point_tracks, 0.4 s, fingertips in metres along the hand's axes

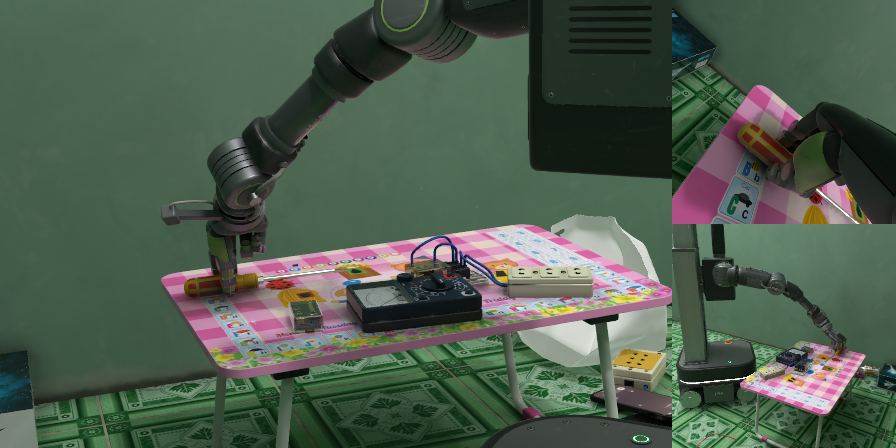R -147 74 1503, 3 93 36, -20 -35 91, 22, tips 16 31 113, 25 68 114, 7 69 114, -12 46 56, -25 44 51. Camera 766, -5 -97 -26
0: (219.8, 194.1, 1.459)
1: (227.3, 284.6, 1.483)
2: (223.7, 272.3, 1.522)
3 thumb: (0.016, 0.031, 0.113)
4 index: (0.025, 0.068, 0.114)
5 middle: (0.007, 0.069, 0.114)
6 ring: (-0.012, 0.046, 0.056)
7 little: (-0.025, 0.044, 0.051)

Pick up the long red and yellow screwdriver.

0: (218.9, 177.9, 1.453)
1: (225.7, 266.8, 1.484)
2: (223.4, 259.0, 1.509)
3 thumb: (0.018, 0.048, 0.107)
4 index: (0.025, 0.062, 0.113)
5 middle: (0.006, 0.061, 0.111)
